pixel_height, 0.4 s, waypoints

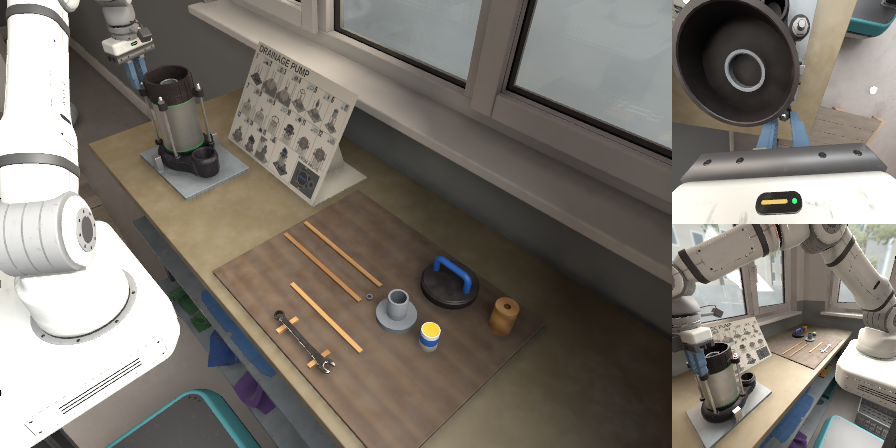R -511 570 1154, -1 100 1, -56 0 -83, 17. Base. Camera 809, 0 68 73, 100 1 0

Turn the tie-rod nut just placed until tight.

R138082239501406499501 B500500500
